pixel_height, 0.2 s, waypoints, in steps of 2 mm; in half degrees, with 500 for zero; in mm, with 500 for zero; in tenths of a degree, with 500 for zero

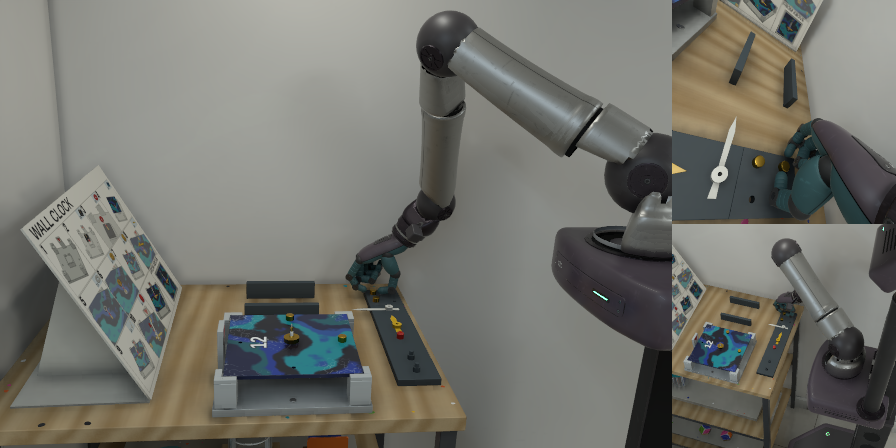R 95 503 1187, 0 100 0, -97 0 24, 11, tips 17 29 107, 18 66 108, 7 43 74, -10 41 66, -21 39 59. Base. Camera 1352, 1 28 96, 100 -4 0

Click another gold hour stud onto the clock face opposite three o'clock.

R372294424500501500493t500505500i500495500m500500498r500500500l500500500 B500500500
